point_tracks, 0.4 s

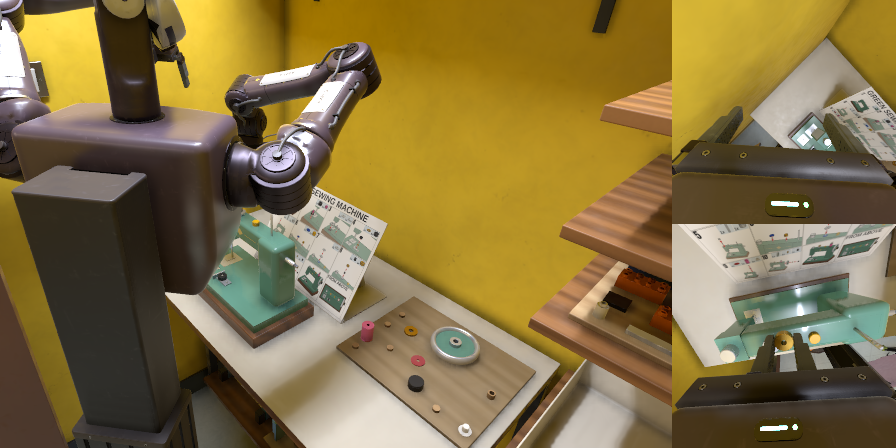R -223 -70 1186, -6 88 48, 60 41 -68, 25. L -471 -394 1218, 0 62 78, 99 10 -7, 110. Base. Camera 822, 6 -87 -48
0: (250.2, 154.3, 1.128)
1: (247.9, 193.8, 1.201)
2: (255.8, 200.0, 1.170)
10: (149.7, 38.3, 1.125)
11: (186.7, 81.4, 1.214)
12: (141.2, 78.0, 1.223)
base: (0.000, 0.000, 0.000)

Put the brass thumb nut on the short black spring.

0: (235.2, 151.1, 1.128)
1: (235.6, 192.5, 1.192)
2: (239.7, 195.1, 1.179)
10: (149.4, 38.4, 1.125)
11: (186.4, 81.4, 1.214)
12: (140.9, 78.1, 1.223)
